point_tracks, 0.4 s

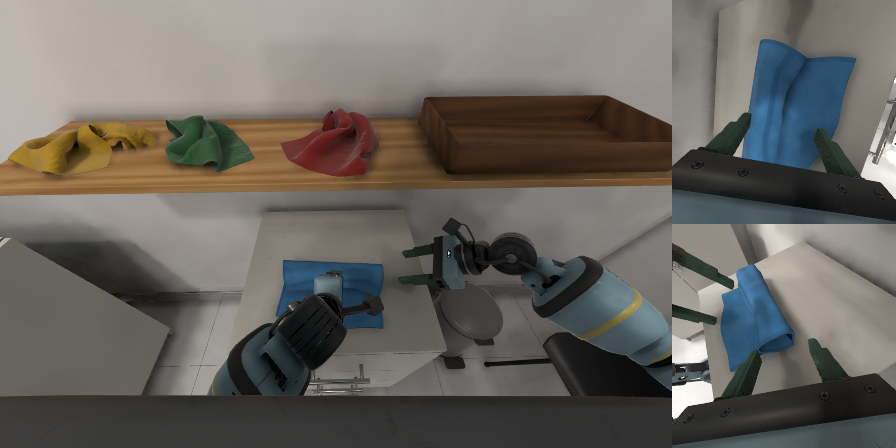R 172 103 550, -74 24 63, 31 -71 63, 66. L 1 162 510, 16 9 98, -4 100 -9, 88. Base. Head 0 49. Camera 1323, 0 -66 -75
0: (459.1, 258.5, 0.474)
1: (403.6, 281.1, 0.523)
2: (407.5, 251.4, 0.577)
10: (324.8, 310.1, 0.392)
11: (334.7, 319.5, 0.505)
12: (336.4, 270.5, 0.514)
base: (0.000, 0.000, 0.000)
head: (0.002, 0.851)

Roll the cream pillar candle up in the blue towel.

10: (326.0, 287.7, 0.412)
11: (334.7, 307.8, 0.519)
12: (336.6, 258.9, 0.539)
head: (0.002, 0.849)
